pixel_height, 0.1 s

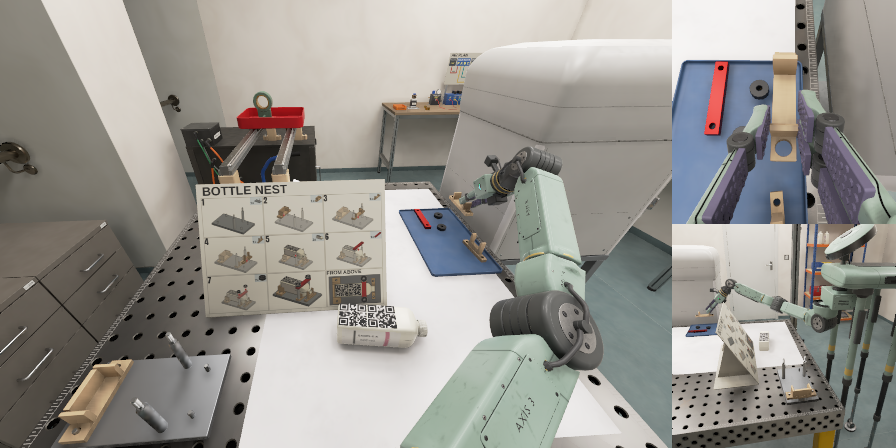R 416 377 686, -5 72 69, 100 0 7, 23. Base. Head 0 34. Camera 503, 0 56 83, 100 0 0

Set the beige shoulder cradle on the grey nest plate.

R470195139500500500490
